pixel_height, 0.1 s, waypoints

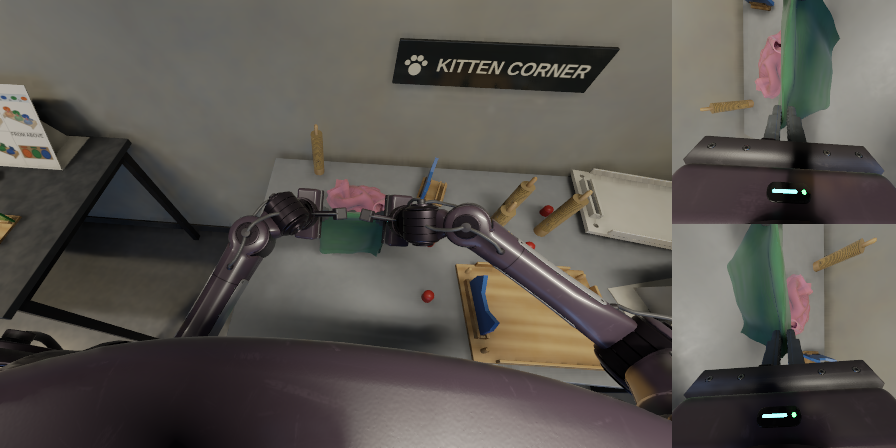R 116 593 381, -20 79 58, 8 -57 82, 9. L -32 593 395, 29 79 53, -8 57 -81, 8. Base. Camera 878, 0 85 52, 100 0 0

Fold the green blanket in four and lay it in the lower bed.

R380217285500500500498 L323213285500500500497 B500463500
